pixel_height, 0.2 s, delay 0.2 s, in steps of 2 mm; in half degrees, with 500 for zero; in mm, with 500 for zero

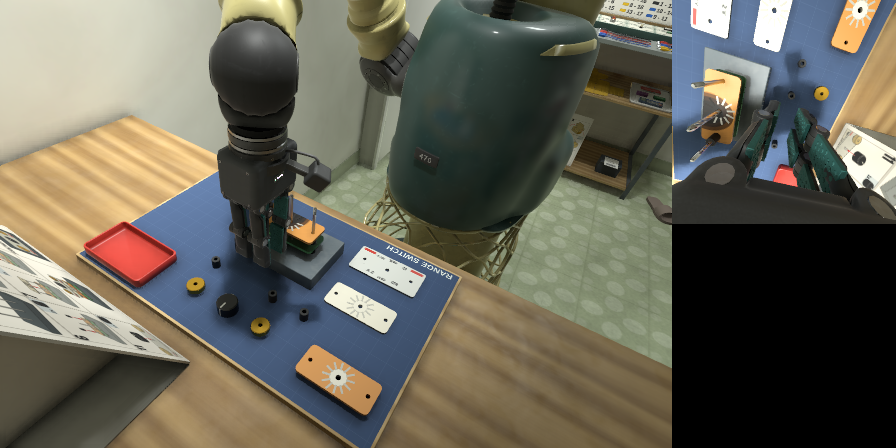R -64 380 392, 0 100 0, -52 0 -85, 22. Camera 1291, 6 65 76, 100 -10 0

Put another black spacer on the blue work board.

R258181483500500500516
